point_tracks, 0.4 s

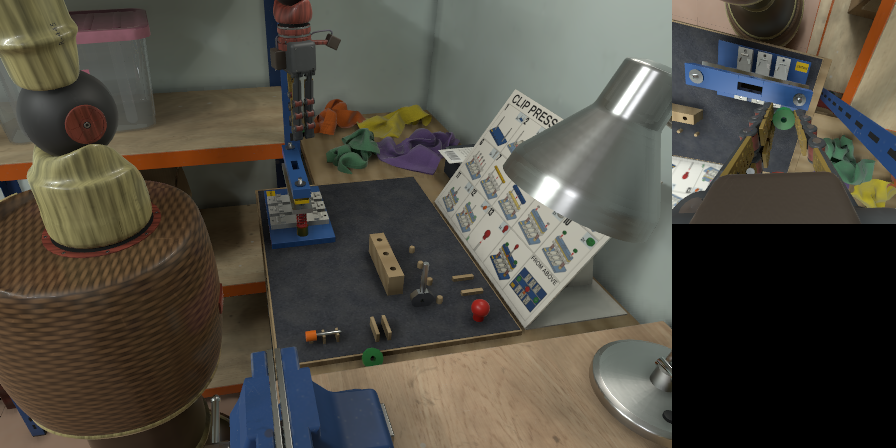R -77 -207 1032, 1 84 54, -44 -48 76, 29. Camera 551, 0 -84 -55
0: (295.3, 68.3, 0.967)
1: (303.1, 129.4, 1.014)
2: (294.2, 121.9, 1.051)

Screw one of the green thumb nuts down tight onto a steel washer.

0: (284.4, 68.5, 0.983)
1: (291.5, 128.0, 1.034)
2: (284.1, 121.9, 1.064)
